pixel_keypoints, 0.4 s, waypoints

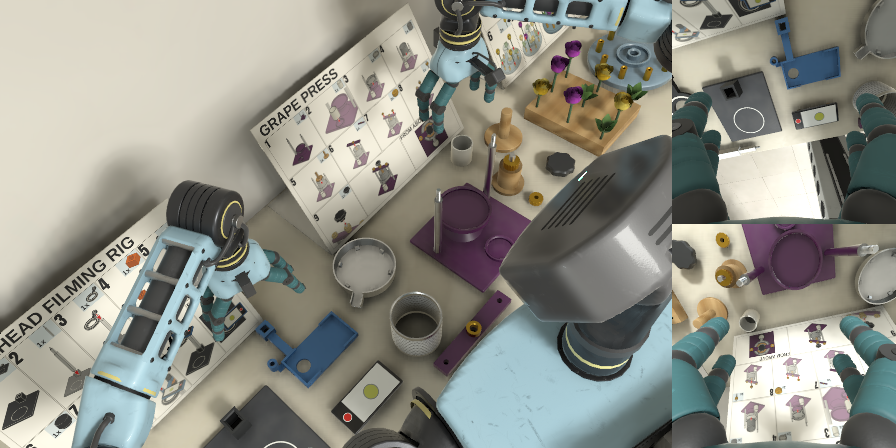R 199 -197 992, 13 56 82, -83 52 -22, 88, tips 19 -52 131, 19 53 131, -19 53 131, -19 -53 131. L -120 110 871, 13 56 82, 85 -49 20, 112, tips 19 66 131, 19 -66 131, -19 -66 131, -19 66 131. Base. Camera 1014, -13 -55 -82

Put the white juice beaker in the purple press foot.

R625260612637320599609352604t500519500i500482500m500482500r500518500 L394549500 B500500500
